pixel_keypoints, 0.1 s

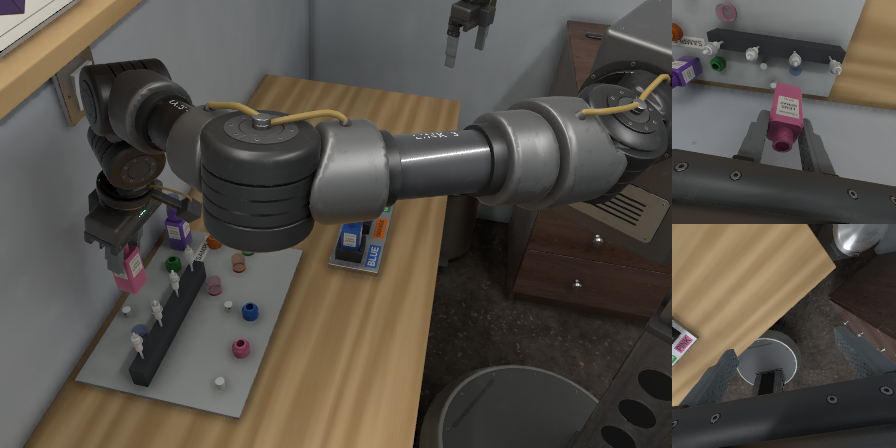R 292 -387 1322, -3 73 68, 68 -49 55, 110. L -306 44 845, -27 64 72, -32 64 -70, 33. Base. Camera 815, 3 -73 -68

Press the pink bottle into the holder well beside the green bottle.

R637165500 L331429545319522552338496539 B500500500
